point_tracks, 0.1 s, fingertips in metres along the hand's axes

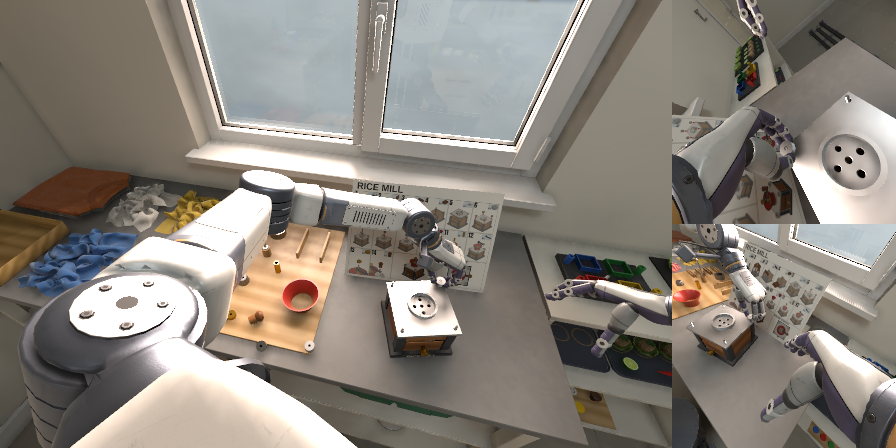R 469 191 567, -43 70 57, -17 -68 71, 96, tips 15 -12 123, 21 106 124, 4 106 125, -13 107 122, -28 104 102. L 272 146 750, -1 72 69, -99 -8 8, 16, tips 15 -32 123, 24 -62 125, 6 -64 124, -10 -43 56, -22 -42 51. Base. Camera 753, 0 -72 -69
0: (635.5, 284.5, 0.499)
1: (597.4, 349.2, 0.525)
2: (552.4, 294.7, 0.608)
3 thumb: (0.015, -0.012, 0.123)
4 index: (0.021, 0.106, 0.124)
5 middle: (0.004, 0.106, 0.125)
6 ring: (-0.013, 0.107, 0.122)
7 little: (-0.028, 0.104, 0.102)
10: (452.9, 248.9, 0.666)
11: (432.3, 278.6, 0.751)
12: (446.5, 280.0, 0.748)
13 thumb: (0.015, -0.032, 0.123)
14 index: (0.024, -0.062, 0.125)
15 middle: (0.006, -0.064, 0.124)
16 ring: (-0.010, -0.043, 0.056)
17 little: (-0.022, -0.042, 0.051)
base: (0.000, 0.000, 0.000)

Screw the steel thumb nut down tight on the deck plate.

0: (635.3, 284.5, 0.499)
1: (597.3, 349.2, 0.526)
2: (552.3, 294.7, 0.608)
10: (453.1, 248.6, 0.667)
11: (435.7, 277.3, 0.753)
12: (444.0, 280.4, 0.747)
13 thumb: (0.016, -0.050, 0.116)
14 index: (0.022, -0.053, 0.122)
15 middle: (0.006, -0.055, 0.121)
17 little: (-0.021, -0.041, 0.052)
